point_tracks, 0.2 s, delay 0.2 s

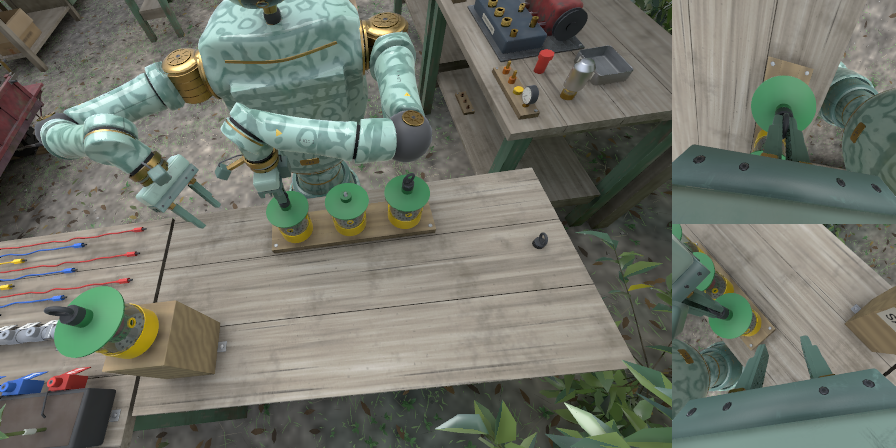R -281 -24 664, 53 58 61, -42 81 -41, 46. L -130 -67 728, 14 50 86, -10 -85 51, 7. Base. Camera 1581, -12 -50 -86
0: (156.2, 174.3, 0.590)
1: (214.4, 200.2, 0.677)
2: (196.3, 224.3, 0.650)
10: (263.5, 160.9, 0.625)
11: (280.4, 190.4, 0.735)
12: (280.6, 199.4, 0.721)
base: (0.000, 0.000, 0.000)

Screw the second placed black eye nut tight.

0: (156.2, 174.2, 0.590)
1: (214.4, 200.1, 0.677)
2: (196.3, 224.3, 0.650)
10: (263.9, 160.7, 0.626)
11: (286.6, 184.9, 0.741)
12: (273.5, 204.5, 0.717)
